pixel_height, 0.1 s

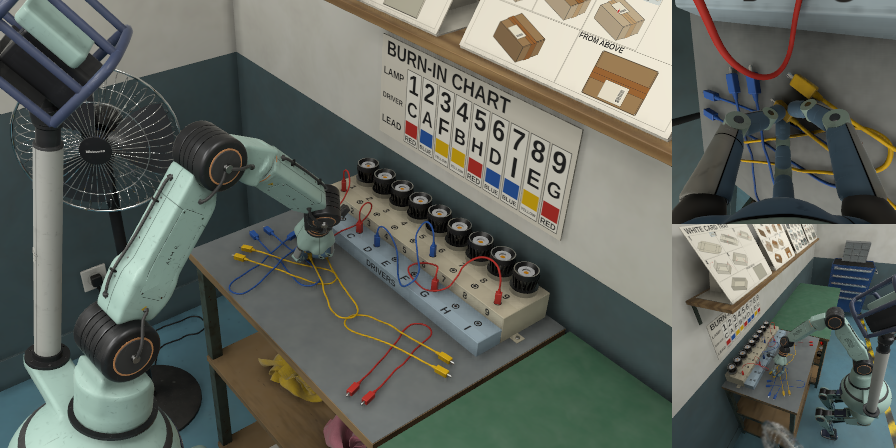R -62 1140 1514, -14 86 50, 22 52 -83, 7, tips 0 -7 146, 13 6 146, -13 6 146. Base. Camera 1161, 0 57 82, 100 0 0

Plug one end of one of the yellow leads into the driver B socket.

R309251020500500500493t500507496i488493493m514494493 B500500500
